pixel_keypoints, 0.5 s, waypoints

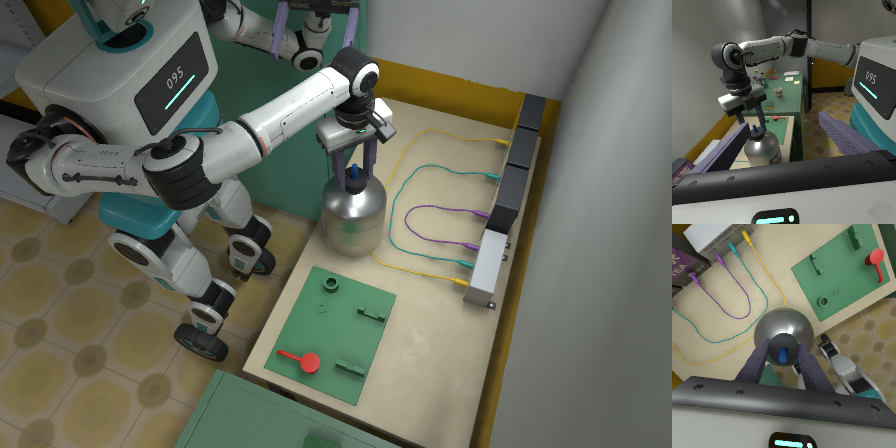R 37 -93 940, 3 55 83, -89 39 -23, 51. L -53 -330 915, -17 95 -25, -98 -14 13, 128. Base. Camera 927, -3 -55 -83

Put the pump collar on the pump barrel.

R517368503529438485503422521 L483171500 B500500500
